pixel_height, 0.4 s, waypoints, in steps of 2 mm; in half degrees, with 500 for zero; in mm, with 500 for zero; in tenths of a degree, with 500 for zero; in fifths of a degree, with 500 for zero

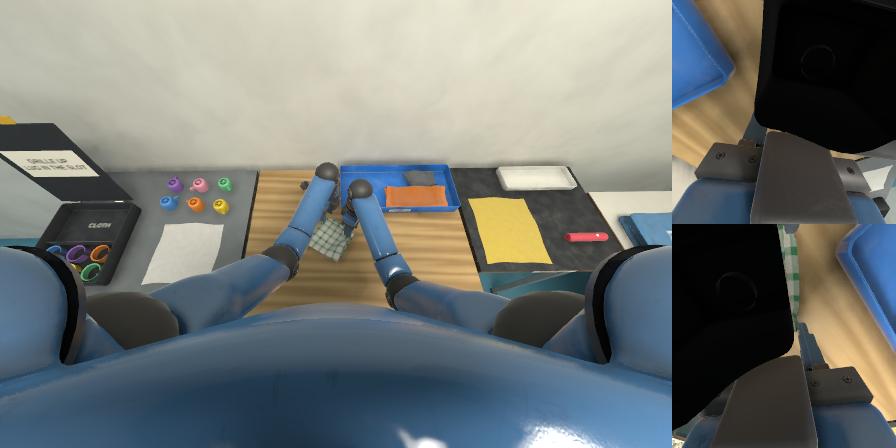R 58 787 379, -7 99 -11, 54 13 83, 40. L -40 784 442, -6 99 -10, -53 -12 -84, 40. Base. Head 0 63. Camera 1627, 0 89 45, 100 0 0

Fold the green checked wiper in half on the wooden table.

R349230399508500494489 L329218399500500500496 E499499
